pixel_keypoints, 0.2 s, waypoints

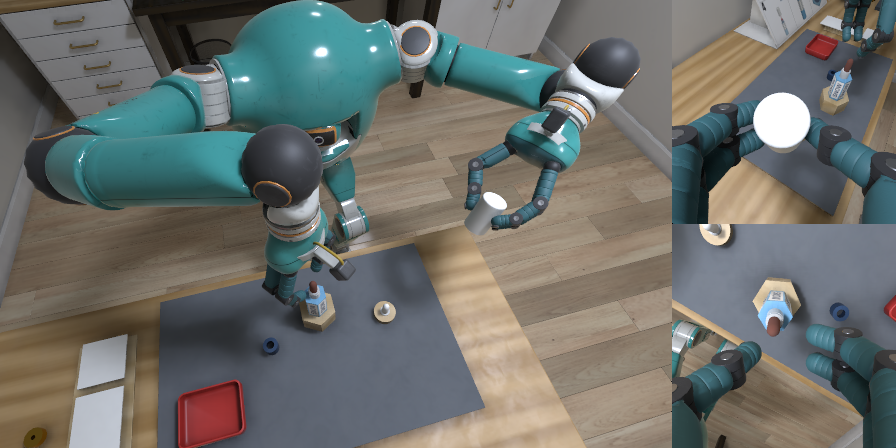R -45 77 512, 1 55 84, -61 66 -43, 32, tips 0 -25 145, 12 24 147, -12 24 146. L 209 -19 486, -61 79 11, -70 -59 40, 25, tips 0 21 145, 12 -21 146, -12 -21 146. Base. Camera 1496, -1 -55 -84

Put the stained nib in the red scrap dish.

R469504512487554507465587513t500500500i500501500m500500500 L707372500639469494658487506t500477490i500522491m500520493 B500500500
